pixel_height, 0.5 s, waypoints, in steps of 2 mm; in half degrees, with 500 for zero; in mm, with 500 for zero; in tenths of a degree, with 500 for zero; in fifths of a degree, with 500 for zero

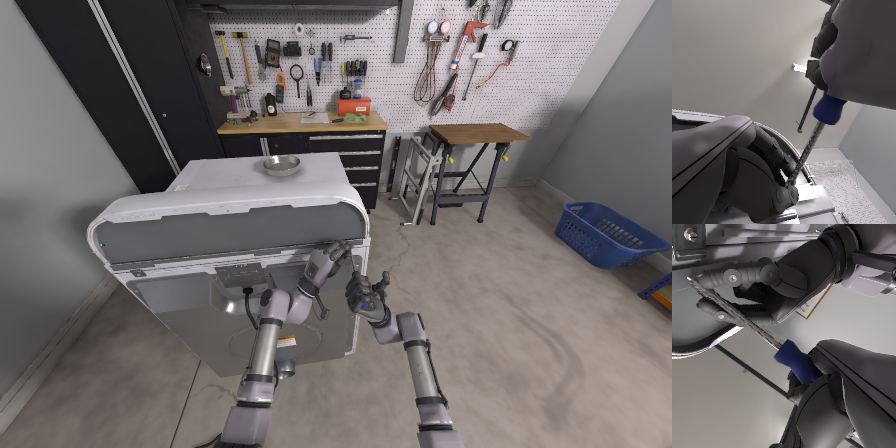R 76 419 329, 18 -98 12, -98 -18 -1, 15, tips 6 9 122, 21 40 65, 5 37 63, -11 35 61, -26 34 56. L 34 482 454, 71 4 70, -2 100 -3, 7, tips 16 -37 124, 22 -62 125, 5 -56 125, -11 -37 59, -27 -36 54. Base. Head 0 40. Camera 1385, 0 64 76, 100 0 0

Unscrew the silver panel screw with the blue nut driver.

R376272484526511530503t500500500i500503496m500505498r500502496l500503496 L347248452500500500496t501497499i500499500m500500500r501501501l500501501 B500500501
